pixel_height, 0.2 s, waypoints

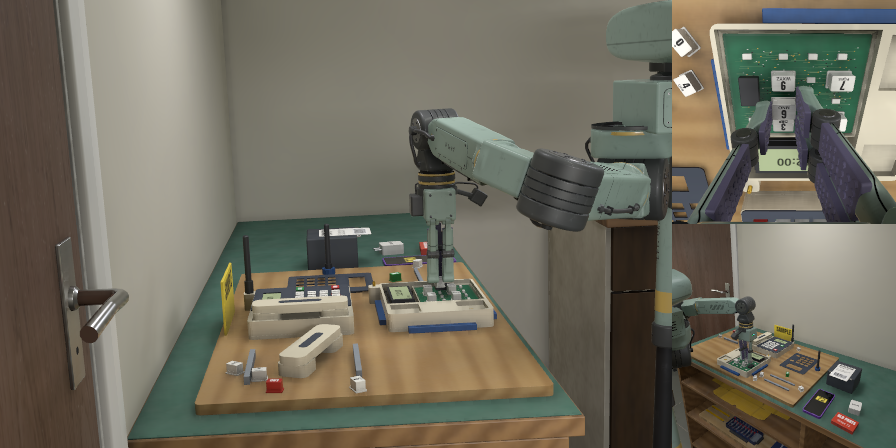R 163 357 1458, 0 100 0, 2 0 -100, 19. Base. Camera 436, -1 18 98, 100 5 0

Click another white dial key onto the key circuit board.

R438276067500500500494 B500500500
